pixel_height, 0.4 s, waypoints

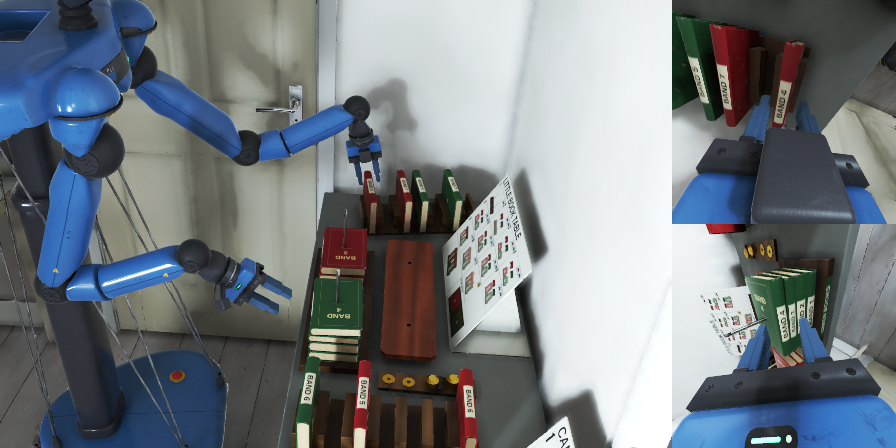R -110 1050 1221, 82 58 4, -58 82 -3, 43. L 113 1048 1767, 19 98 2, -98 19 -6, 40. Base. Camera 1209, 1 57 82, 100 -2 0

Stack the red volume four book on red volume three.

R279299157500499501500 L372171170497500521500
